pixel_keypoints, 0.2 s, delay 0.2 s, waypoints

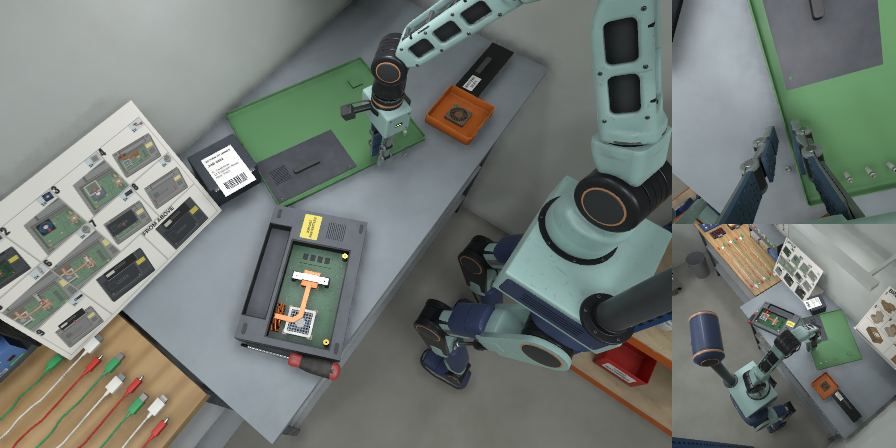R 102 -167 1020, 0 45 89, -49 -78 39, 20. Base. Camera 884, 0 -45 -89

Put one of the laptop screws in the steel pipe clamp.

R546347511 B500500501
